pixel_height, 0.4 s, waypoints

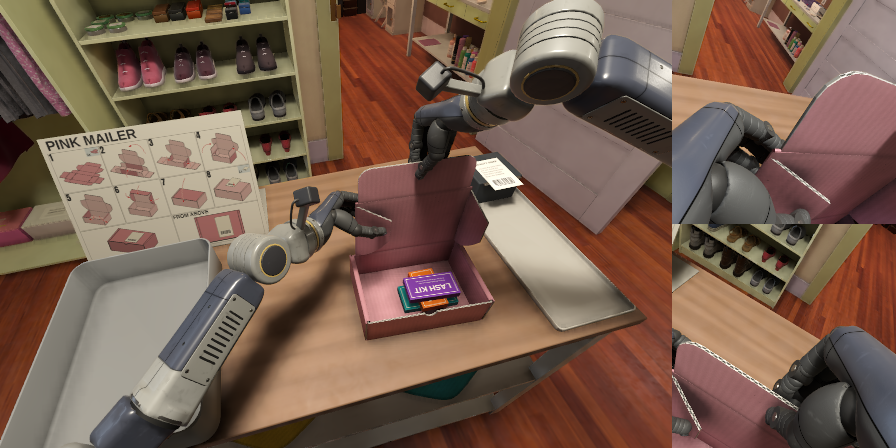R 119 313 409, -17 98 -4, -26 0 97, 0, tips 16 38 123, 21 50 125, 3 49 125, -12 47 122, -27 49 110. L 54 412 396, 90 42 12, 14 0 -99, 35, tips 13 -16 124, 21 -65 125, 4 -67 125, -12 -65 122, -27 -64 109. Base. Camera 584, -4 73 68, 100 5 0

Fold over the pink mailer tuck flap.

R417170268500500500500t504540476i498472484m502488493r501492496l500500500 L375217173500500500493t502498500i500506500m500506500r500508500l500507500
